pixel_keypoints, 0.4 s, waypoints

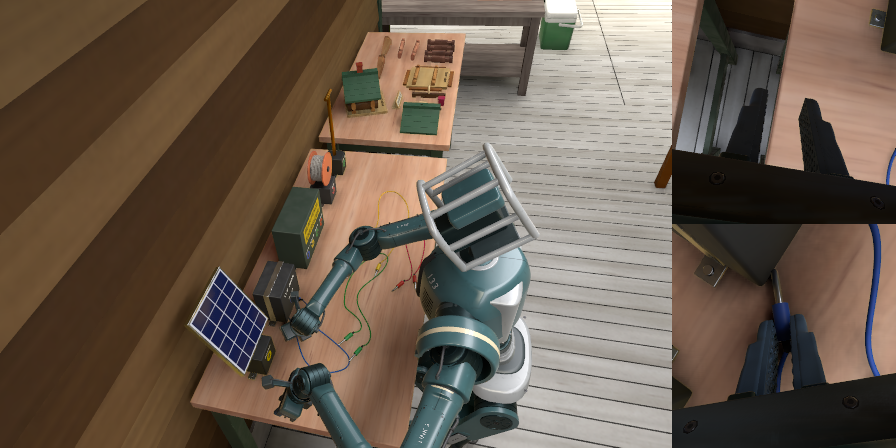R -127 327 1532, -21 28 94, 86 -40 31, 12. L -140 466 1252, -43 55 71, 26 -68 68, 27. Base. Camera 1298, -9 -72 -69

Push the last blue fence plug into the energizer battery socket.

R474627479464638479468633478 L462747500 B500500500
